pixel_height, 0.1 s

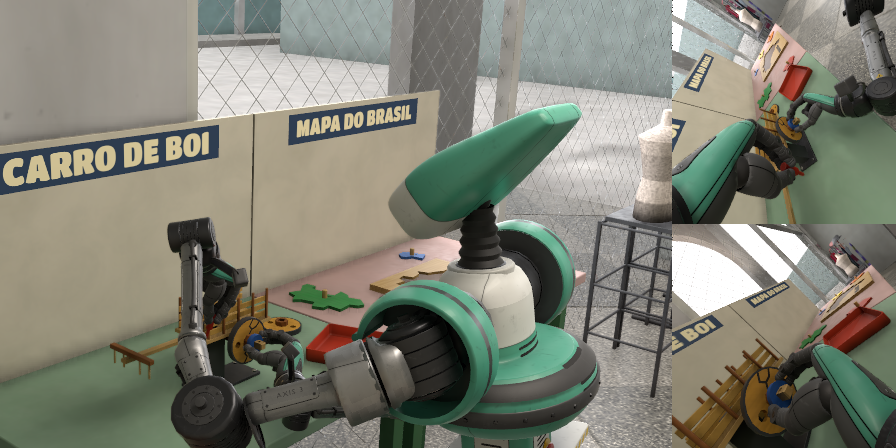R -124 710 1633, -78 -1 62, 61 -17 77, 31, tips 15 22 124, 24 67 126, 6 69 125, -9 40 59, -21 39 54. L -194 593 1476, -27 94 21, -57 3 -82, 2, tips 15 -38 124, 23 -52 125, 5 -57 126, -10 -43 56, -22 -42 51. Camera 817, 1 27 96, 100 -4 0

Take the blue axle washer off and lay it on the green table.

R261344107500500500486t501517496i499491498m500492497r500501498l500501498 L212315224500500500498t499489496i500501500m500511495r500500500l500500500
